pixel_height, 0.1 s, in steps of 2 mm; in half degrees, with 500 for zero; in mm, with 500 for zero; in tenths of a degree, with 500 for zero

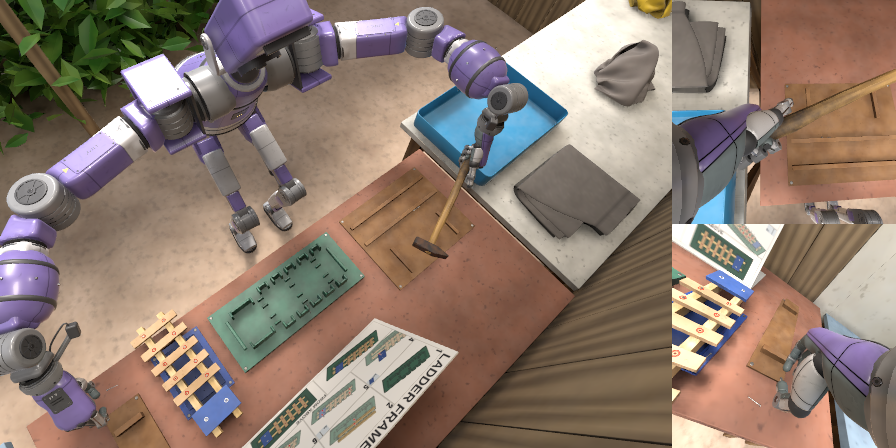R -422 917 2, 0 100 -1, 57 -1 -82, 8, tips 17 30 109, 18 65 113, 6 43 77, -10 40 66. L 375 862 593, -71 70 1, -63 -65 42, 0, tips 64 -97 79, 22 -38 63, 5 -41 52, -12 -41 47. Base. Camera 1770, 7 90 42, 100 -8 0

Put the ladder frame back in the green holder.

R099402427500500500560t499463516i502537513m498542547r500500500 L448164454498500501500t500502501i500499495m500497500r500499499
